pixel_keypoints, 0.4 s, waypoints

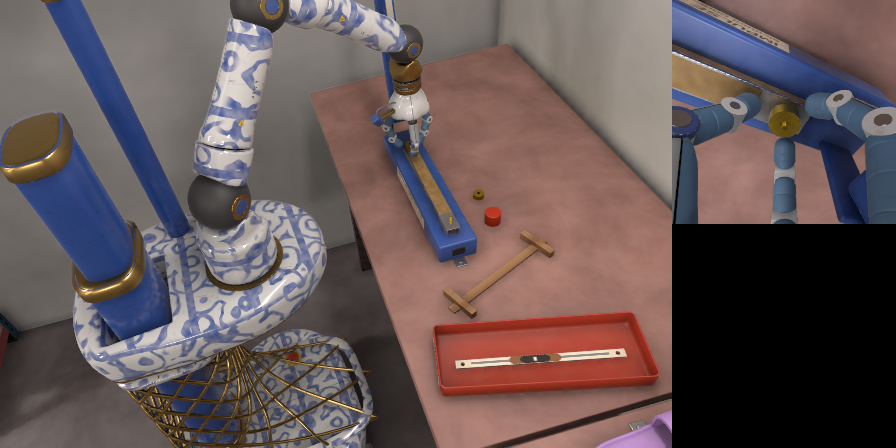R 174 -186 1281, 15 69 71, -13 -70 71, 38, tips 0 -28 146, 24 13 146, -22 14 146. Camera 1662, -15 -69 -71

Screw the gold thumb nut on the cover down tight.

R572304487578383485572358490t500501500i500500500m499501500
